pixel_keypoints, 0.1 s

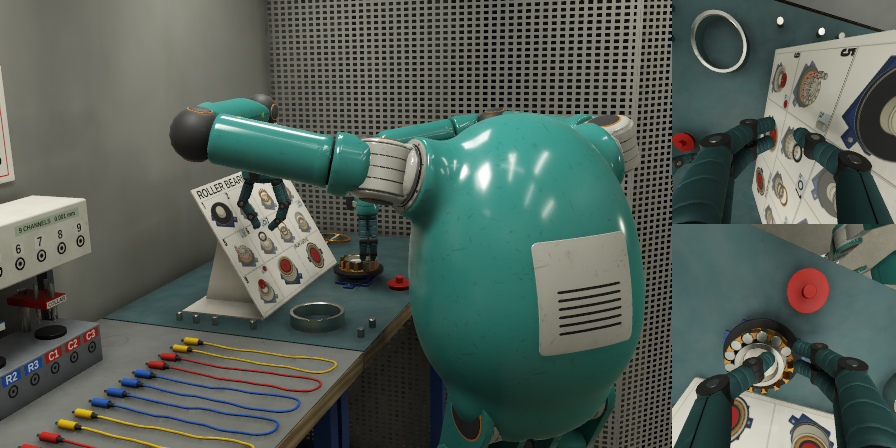R 72 64 1852, 3 97 24, 3 24 -97, 19, tips 0 -19 145, 12 17 147, -12 18 147. L -151 -5 1725, 2 97 24, -98 -3 20, 20, tips 0 19 146, 12 -17 147, -12 -18 147. Base. Camera 577, -3 -97 -24

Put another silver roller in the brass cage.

R529462486531535488530544484t500500500i500500500m500500499 L426413500419495500439496500t500500500i500500500m500500500 B500500500
